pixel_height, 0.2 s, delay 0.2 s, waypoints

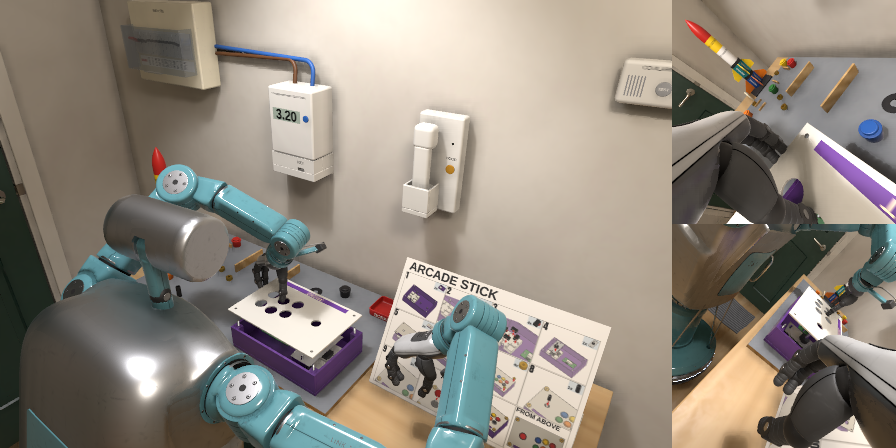R 134 699 677, 0 100 0, -77 0 64, 38, tips 16 20 124, 24 73 125, 7 73 125. L -167 711 1007, -3 100 -2, 66 1 -76, 65, tips 15 -7 124, 21 -88 125, 4 -85 126. Base. Camera 842, 0 46 89, 100 1 0

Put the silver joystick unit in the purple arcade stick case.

R409383144500500500499t500500500i500500500m500500500 L273297105499500500485t502470496i499519499m499509499 B500500500
